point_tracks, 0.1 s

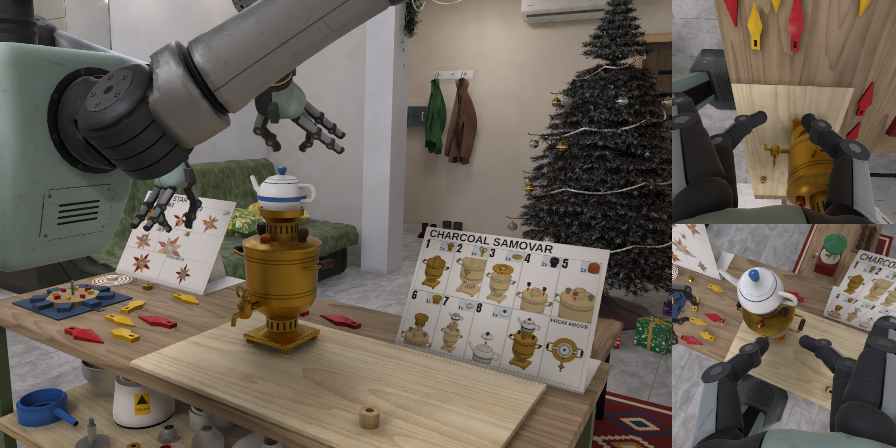R -91 -155 1126, 10 64 76, 99 4 -16, 35, tips 0 -27 145, 23 98 133, 0 25 146, -23 103 129. L -369 -1 1354, -1 98 18, 60 -14 79, 40, tips 0 30 145, 23 -100 131, 0 -28 146, -23 -100 131. Base. Camera 536, 1 -98 -19
0: (277.8, 93.2, 1.035)
1: (274.7, 143.3, 1.131)
2: (302.1, 143.7, 1.122)
3: (0.000, -0.027, 0.145)
4: (0.023, 0.098, 0.133)
5: (0.000, 0.025, 0.146)
6: (-0.023, 0.103, 0.129)
10: (175.2, 171.3, 1.333)
11: (187.4, 220.9, 1.378)
12: (166.7, 224.4, 1.331)
13: (0.000, 0.030, 0.145)
14: (0.023, -0.100, 0.131)
15: (0.000, -0.028, 0.146)
16: (-0.023, -0.100, 0.131)
base: (0.000, 0.000, 0.000)

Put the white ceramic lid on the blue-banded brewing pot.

done
